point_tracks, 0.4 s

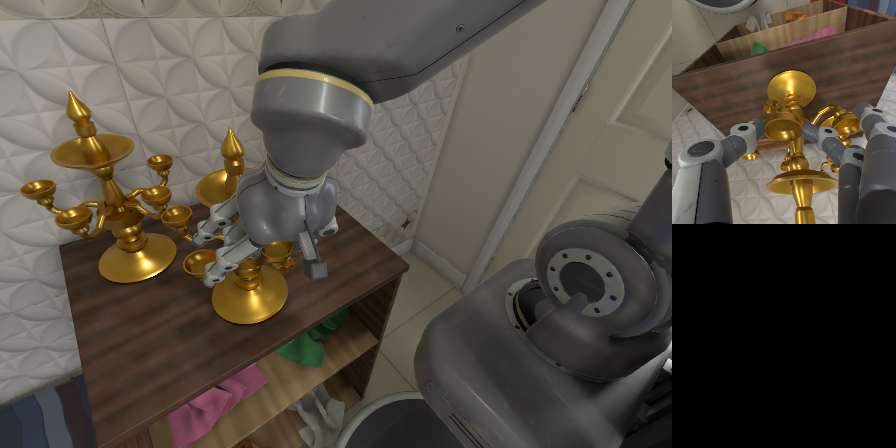R -87 31 479, -26 47 85, -92 14 -36, 43, tips 0 -35 175, 30 95 176, 0 31 177, -30 101 174. Base. Camera 571, 8 -77 -63
0: (286.7, 201.2, 0.377)
1: (296.3, 240.6, 0.490)
2: (254.0, 247.6, 0.468)
3: (0.000, -0.035, 0.175)
4: (0.030, 0.095, 0.176)
5: (0.000, 0.031, 0.177)
6: (-0.030, 0.101, 0.174)
base: (0.000, 0.000, 0.000)

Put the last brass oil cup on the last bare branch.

0: (301.2, 192.9, 0.398)
1: (302.9, 233.3, 0.509)
2: (272.5, 238.1, 0.492)
3: (0.000, -0.020, 0.172)
4: (0.030, 0.094, 0.176)
5: (0.000, 0.010, 0.171)
